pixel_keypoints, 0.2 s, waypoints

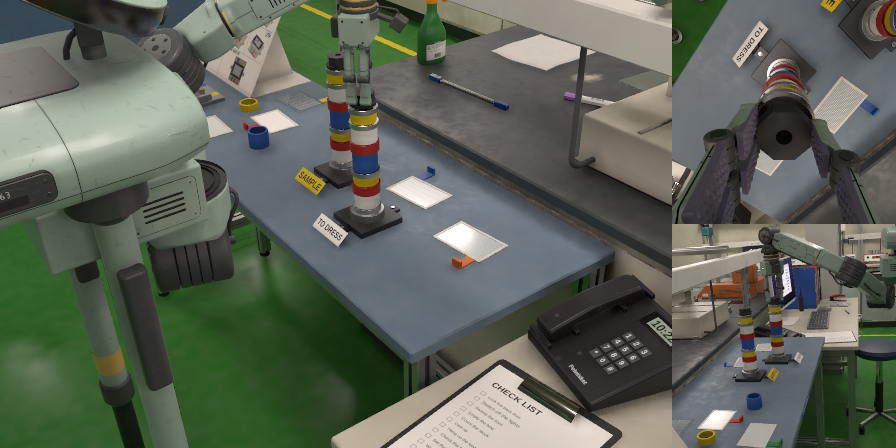R 47 -244 1432, 6 84 54, 29 -53 80, 40. Base. Camera 843, -6 -84 -53

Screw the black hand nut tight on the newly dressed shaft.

R522202500515305506535291494 B500500500
